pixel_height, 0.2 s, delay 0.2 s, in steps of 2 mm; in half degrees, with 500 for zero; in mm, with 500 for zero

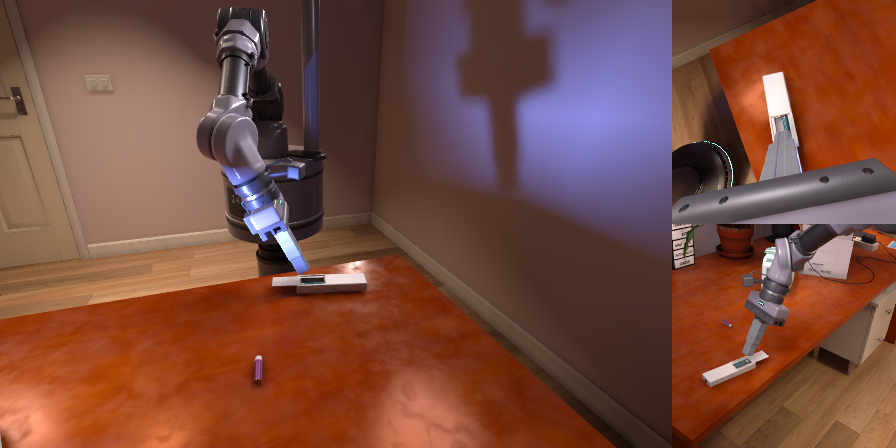R -62 323 580, 42 91 4, 11 0 -99, 0. Camera 1126, 0 38 93, 100 -1 0

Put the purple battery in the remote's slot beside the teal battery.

R299266402496495502526
